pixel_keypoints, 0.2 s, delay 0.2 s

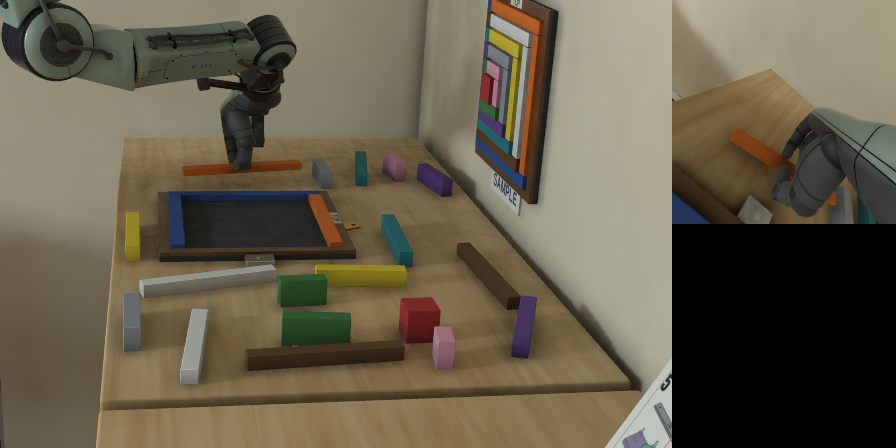R -164 -93 1829, -4 94 33, -27 -33 91, 5, tips 22 37 129, 24 70 130, 8 53 78, -14 49 70. Base. Camera 542, 5 -94 -33

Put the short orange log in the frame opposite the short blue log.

R407319445406432447404425445t500507497i501494497m500501497r500503497
